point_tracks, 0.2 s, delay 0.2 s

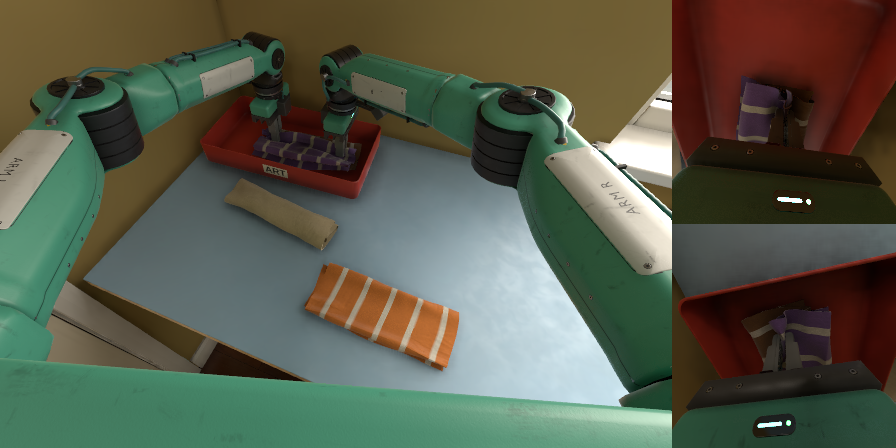R 13 -184 808, 0 58 82, -34 77 -54, 6. L -153 -230 842, 0 58 81, 34 -76 55, 3. Base. Head 4 54. Camera 577, 0 -58 -81
0: (341.0, 106.8, 0.710)
1: (341.9, 145.4, 0.815)
2: (338.4, 152.1, 0.801)
10: (268.2, 91.9, 0.744)
11: (277.7, 131.4, 0.848)
12: (273.7, 136.9, 0.835)
base: (0.000, 0.000, 0.000)
head: (0.071, 0.942)

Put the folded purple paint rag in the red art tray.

0: (341.6, 107.0, 0.715)
1: (342.3, 145.3, 0.820)
2: (339.0, 151.8, 0.807)
10: (269.3, 91.9, 0.749)
11: (278.6, 131.2, 0.853)
12: (274.7, 136.7, 0.840)
